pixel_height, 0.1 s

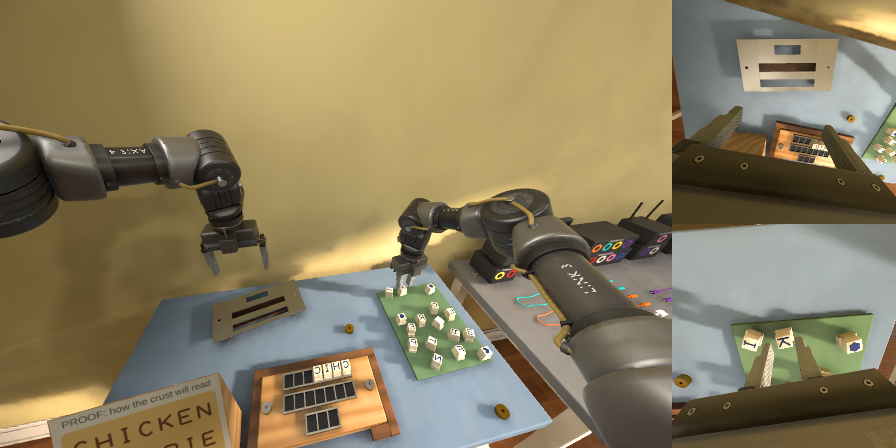R 238 597 550, -1 100 -1, 93 1 36, 31. L -240 395 421, 0 100 0, 98 0 19, 110. Base. Camera 658, 0 54 84, 100 0 0

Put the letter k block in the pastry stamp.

R403282059501501499500 L240265263 B500500500
